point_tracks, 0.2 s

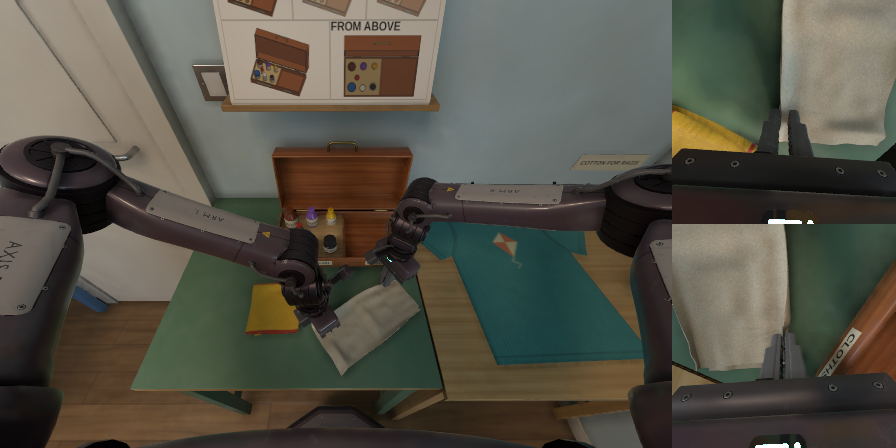R 135 154 683, -12 72 69, -55 -62 56, 3. L -30 234 610, 12 60 79, 55 62 -56, 9. Base. Head 0 48. Camera 1431, 0 -67 -75
0: (397.4, 251.4, 0.600)
1: (387.5, 282.9, 0.676)
2: (382.0, 276.6, 0.689)
10: (313.3, 301.9, 0.515)
11: (325.7, 324.5, 0.602)
12: (319.4, 314.5, 0.618)
base: (0.000, 0.000, 0.000)
head: (0.000, 0.838)

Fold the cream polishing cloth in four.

0: (397.5, 251.6, 0.600)
1: (389.9, 285.7, 0.671)
2: (379.7, 274.1, 0.694)
10: (313.1, 302.1, 0.516)
11: (326.9, 327.0, 0.599)
12: (317.8, 312.4, 0.622)
